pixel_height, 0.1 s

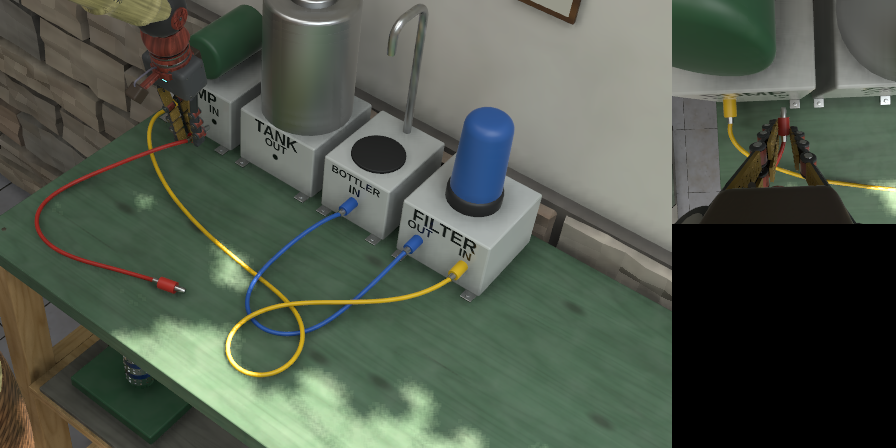R -169 1166 1367, 12 98 16, 79 0 -61, 17. Camera 1229, 5 71 71, 100 -7 0

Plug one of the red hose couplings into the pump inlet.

R190131063500499500483
